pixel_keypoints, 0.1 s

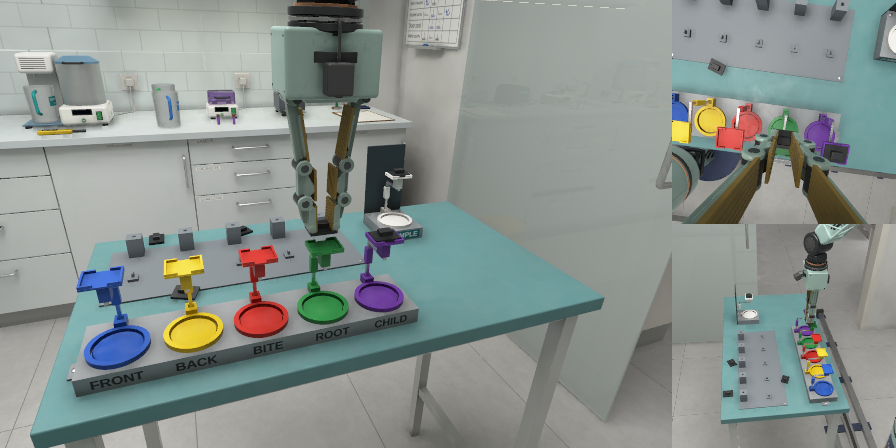R -21 -17 601, -3 91 42, 94 -12 32, 21. Base. Camera 411, 2 -91 -41

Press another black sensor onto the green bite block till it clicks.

R488368484475496488498491484 B500500500
